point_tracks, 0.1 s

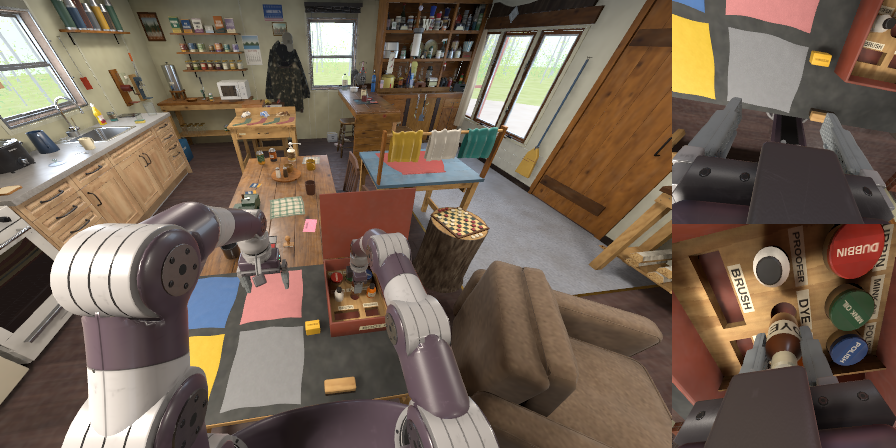R 86 258 934, -1 77 63, -12 -63 77, 37. L -194 172 637, 0 77 63, 99 -8 10, 94. Base. Camera 894, 0 -77 -63
0: (357.7, 266.0, 0.858)
1: (357.1, 290.7, 0.912)
2: (354.4, 279.2, 0.956)
10: (257.7, 254.7, 0.561)
11: (287.2, 281.5, 0.642)
12: (246.2, 285.8, 0.631)
base: (0.000, 0.000, 0.000)

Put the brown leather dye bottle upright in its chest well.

0: (357.8, 267.0, 0.862)
1: (357.0, 291.2, 0.918)
2: (354.5, 280.4, 0.959)
